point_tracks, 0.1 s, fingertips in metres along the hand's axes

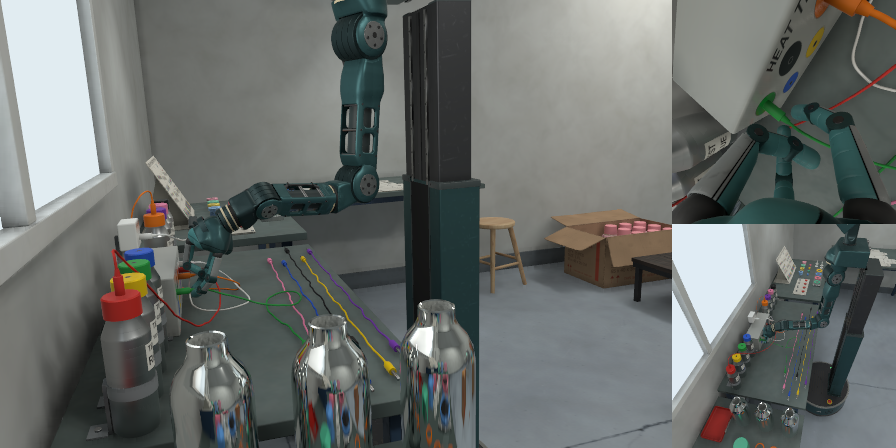R -311 136 1174, -39 92 7, 88 36 30, 29, tips 0 30 107, 16 9 153, -16 9 153. Base. Camera 447, -5 -98 -20
0: (212.1, 235.2, 1.165)
1: (180.3, 282.3, 1.167)
2: (201.9, 289.5, 1.181)
3 thumb: (0.000, 0.030, 0.107)
4 index: (0.016, 0.009, 0.153)
5 middle: (-0.016, 0.009, 0.153)
base: (0.000, 0.000, 0.000)

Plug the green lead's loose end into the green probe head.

0: (212.9, 232.8, 1.166)
1: (181.4, 280.0, 1.167)
2: (202.6, 287.2, 1.181)
5 middle: (-0.016, 0.009, 0.152)
